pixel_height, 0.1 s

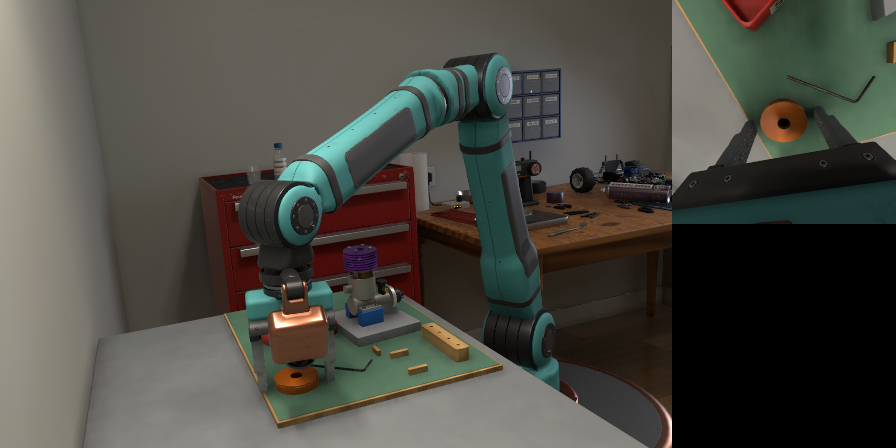R -81 351 707, 0 100 0, 98 0 20, 80. Camera 372, -2 20 98, 100 8 0

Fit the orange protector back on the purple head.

R295375022500500500460
